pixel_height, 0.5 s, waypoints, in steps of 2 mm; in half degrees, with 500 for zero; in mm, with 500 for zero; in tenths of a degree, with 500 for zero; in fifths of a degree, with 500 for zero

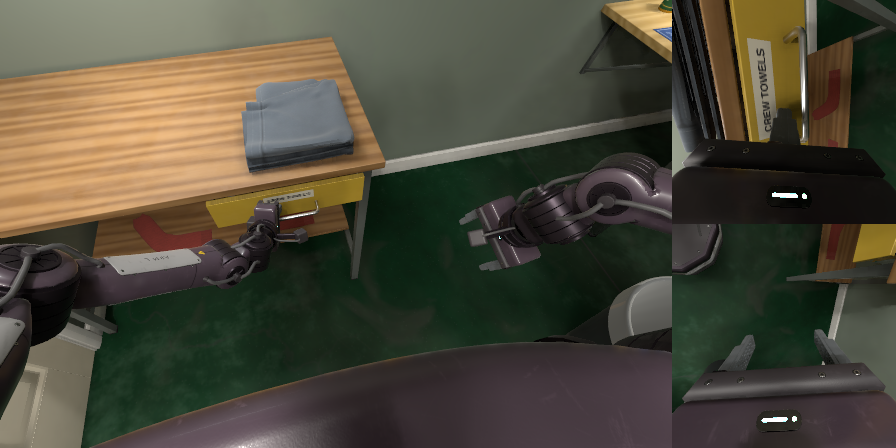R 279 572 321, -12 94 32, -34 -34 88, 87. L -153 698 492, 6 50 86, -4 86 -50, 0. Base. Head -14 57. Camera 1445, 0 84 54, 100 0 0

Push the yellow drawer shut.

R476241437 L275204374501500500500 B500500500 E500500
